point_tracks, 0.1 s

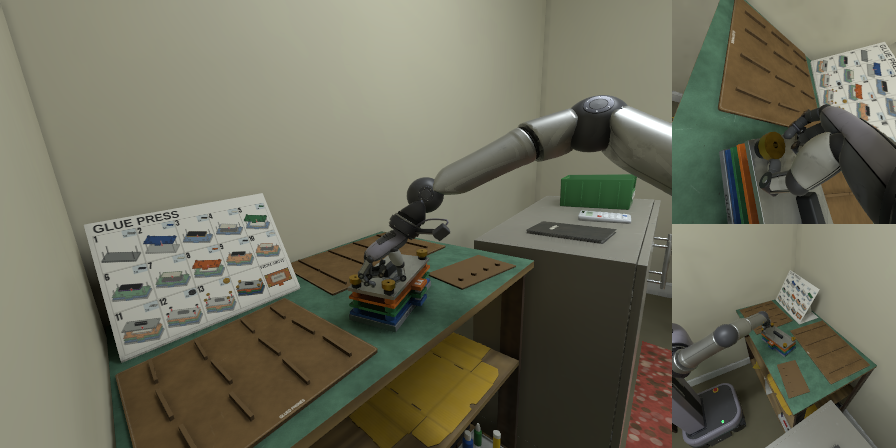R 97 127 614, 10 97 23, -99 11 -4, 18, tips 14 18 90, 14 61 91, 5 36 62, -9 34 55. Base. Camera 366, -10 -97 -24
0: (378.5, 228.8, 0.586)
1: (391.6, 284.3, 0.615)
2: (373.3, 286.6, 0.613)
3: (0.014, 0.018, 0.090)
4: (0.014, 0.061, 0.091)
5: (0.005, 0.036, 0.062)
6: (-0.009, 0.034, 0.055)
base: (0.000, 0.000, 0.000)

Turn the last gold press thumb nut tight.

0: (384.5, 231.4, 0.560)
1: (397.7, 289.1, 0.589)
2: (378.8, 291.4, 0.588)
3: (0.013, 0.018, 0.090)
5: (0.005, 0.037, 0.062)
6: (-0.009, 0.034, 0.056)
base: (0.000, 0.000, -0.001)
